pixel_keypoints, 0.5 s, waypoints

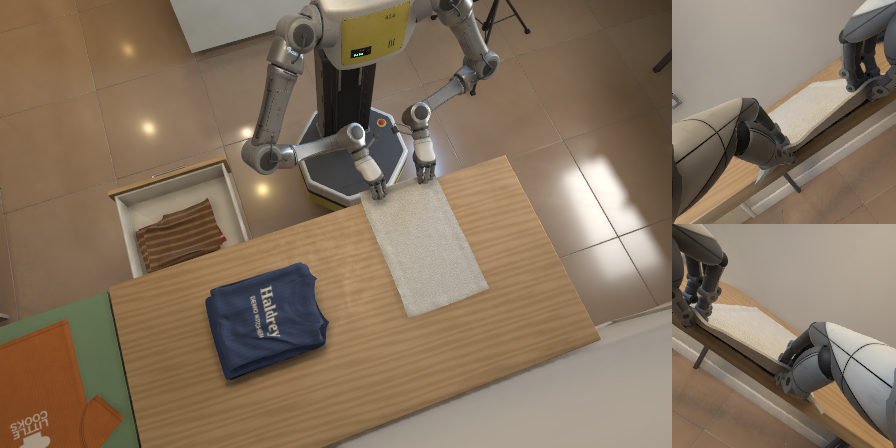R 159 -112 1779, 24 68 69, 38 59 -71, 0, tips 18 46 132, 25 62 135, 6 60 134, -11 57 132. L 309 -164 1798, 7 74 67, -21 -65 73, 0, tips 17 -41 136, 21 -56 136, 7 -57 137, -11 -52 132. Base. Camera 2459, 0 -33 -94

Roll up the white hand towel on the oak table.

R541425483541448497545458496t501514494i498490496m500496498r500499500 L590401484583429496585435498t504472489i500517494m499510495r500500500 B500500500
